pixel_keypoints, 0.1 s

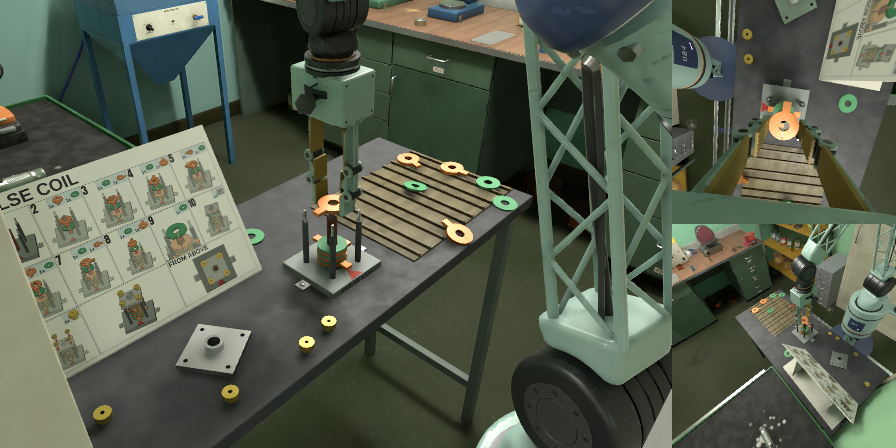R -5 -54 1042, 0 83 56, -73 -38 57, 56. Base. Camera 693, 0 -83 -55

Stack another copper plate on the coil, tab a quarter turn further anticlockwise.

R495378503508475504482456499 B500500500
